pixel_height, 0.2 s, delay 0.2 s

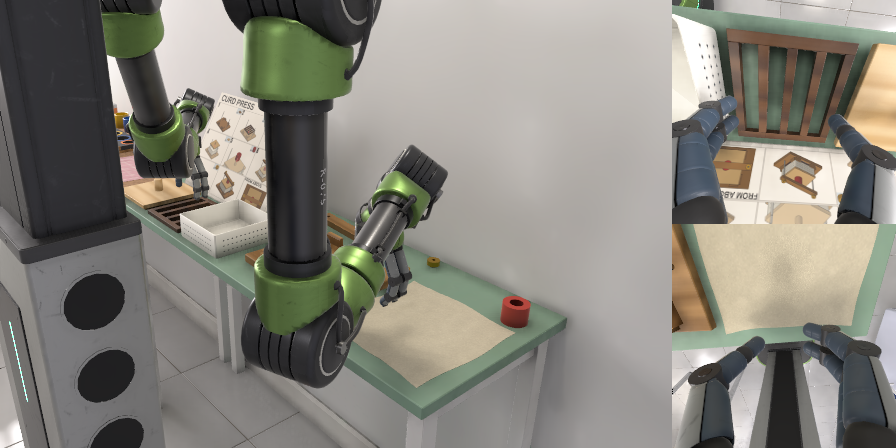R 78 518 940, 0 100 0, 65 0 -76, 42, tips 0 -30 145, 12 29 147, -12 29 147. L -380 548 1537, 0 100 -1, -65 1 76, 101, tips 0 59 146, 12 -59 147, -12 -59 147. Base. Camera 631, 0 39 92, 100 -1 0

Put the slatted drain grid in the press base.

R377288113500500500501t500500500i500501500m500501500 L188189072501500500501t500500500i500501500m500501500 B500500500
